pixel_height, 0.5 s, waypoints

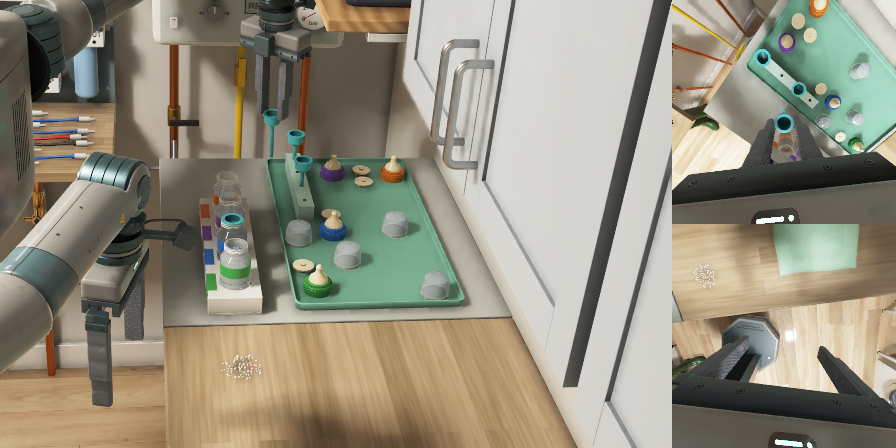R -213 869 1095, 0 100 0, -12 0 -99, 128. L -54 845 1853, 1 100 0, 84 -1 -54, 35. Base. Camera 1052, 4 51 86, 100 -8 0

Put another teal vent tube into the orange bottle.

R118361183500500500500 L229122218499500501497 B500500500
